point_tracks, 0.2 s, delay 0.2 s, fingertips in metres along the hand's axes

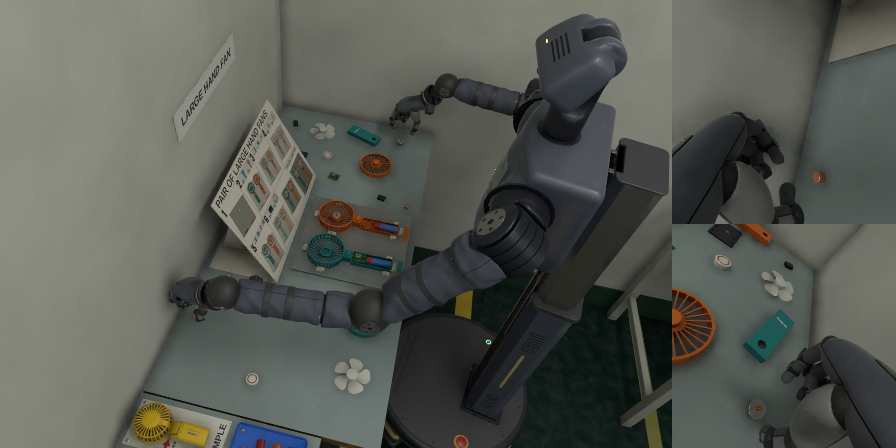R 224 -318 1727, -5 64 77, -91 -34 22, 32, tips 15 15 125, 15 79 125, 6 44 74, -10 40 66, -22 39 60. L -354 210 1264, -36 71 60, 58 67 -46, 11, tips 18 -28 106, 18 -65 108, 6 -43 74, -10 -40 66, -21 -39 60. Base. Camera 1169, 6 -64 -76
0: (407.9, 98.0, 1.635)
1: (409.4, 130.1, 1.722)
2: (394.8, 125.4, 1.733)
3 thumb: (0.015, 0.015, 0.125)
4 index: (0.015, 0.079, 0.125)
5 middle: (0.006, 0.044, 0.074)
6 ring: (-0.010, 0.040, 0.066)
7 little: (-0.022, 0.039, 0.060)
10: (199.6, 277.0, 1.191)
11: (192.7, 313.7, 1.257)
12: (187.0, 304.3, 1.271)
13 thumb: (0.018, -0.028, 0.106)
14 index: (0.018, -0.065, 0.108)
15 middle: (0.006, -0.043, 0.074)
16 ring: (-0.010, -0.040, 0.066)
17 little: (-0.021, -0.039, 0.060)
base: (0.000, 0.000, 0.000)

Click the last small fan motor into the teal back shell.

0: (407.8, 98.1, 1.636)
1: (412.6, 131.1, 1.719)
2: (391.6, 124.4, 1.736)
3 thumb: (0.015, -0.002, 0.125)
4 index: (0.019, 0.094, 0.126)
5 middle: (0.005, 0.055, 0.106)
7 little: (-0.021, 0.039, 0.059)
10: (199.6, 277.0, 1.191)
11: (192.8, 313.9, 1.256)
12: (186.9, 304.2, 1.271)
15 middle: (0.006, -0.043, 0.073)
17 little: (-0.021, -0.039, 0.059)
